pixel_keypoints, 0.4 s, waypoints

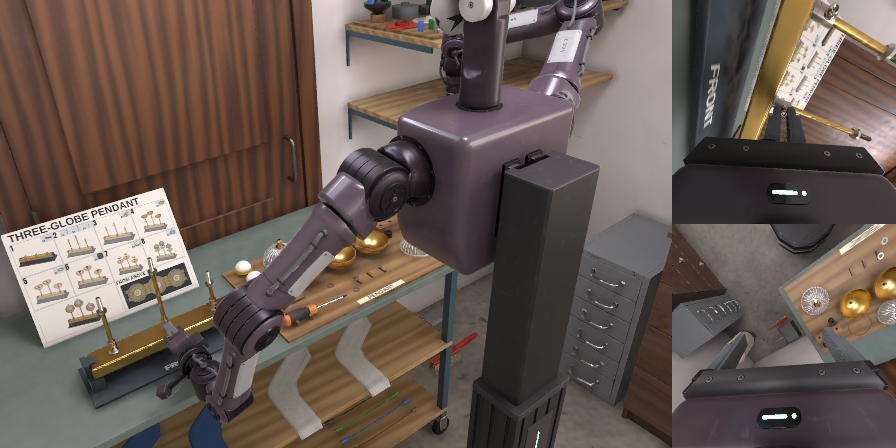R 342 -239 1547, 11 88 46, -99 15 -6, 110. L -388 248 1300, -59 -37 71, -29 -72 -62, 8. Base. Camera 933, -4 -87 -49

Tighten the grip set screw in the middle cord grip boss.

R620308500643366500598376500 L356697500336650505334661494 B500500500
